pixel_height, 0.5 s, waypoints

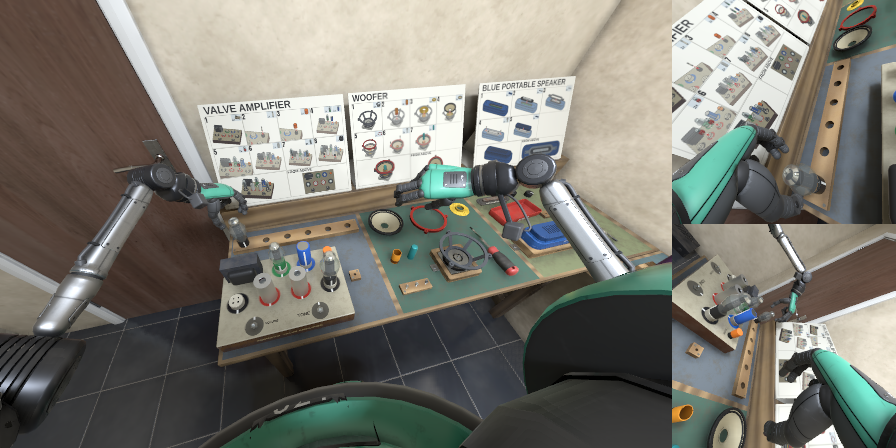R 191 361 402, -19 85 49, -97 -24 4, 61, tips 15 8 124, 24 85 125, 6 85 125, -10 40 66, -21 39 60. L -295 461 448, -1 100 0, -53 0 -85, 57, tips 15 -12 124, 23 -85 126, 6 -84 125, -10 -40 66, -21 -39 60. Base. Head -14 46. Camera 602, 0 73 68, 100 -1 0

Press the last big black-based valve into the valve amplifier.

R414202241500500500501t500499500i500500500m500501500r500500500l501500500 L236228092500499500499t500501500i500501500m500501500r500500500 B500500500 E500499
